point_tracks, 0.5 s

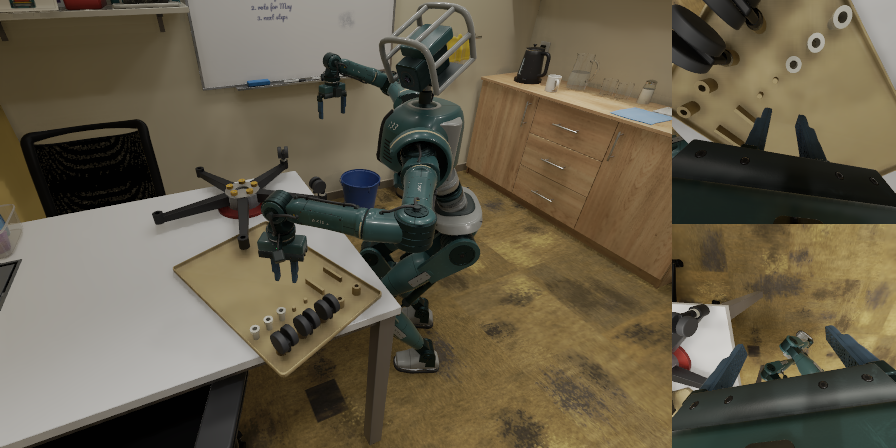R -16 -479 1607, 0 83 56, 77 -35 53, 110. L -127 133 952, 1 82 57, -98 -9 15, 34. Base. Camera 733, -1 -83 -56
0: (331.1, 83.4, 1.540)
1: (319.3, 115.3, 1.573)
2: (342.7, 109.3, 1.642)
10: (280.9, 237.5, 0.884)
11: (275.0, 274.0, 0.956)
12: (295.5, 276.3, 0.947)
base: (0.000, 0.000, 0.000)

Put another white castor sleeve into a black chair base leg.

10: (274.4, 265.9, 0.846)
11: (268.2, 302.8, 0.915)
12: (290.2, 303.5, 0.912)
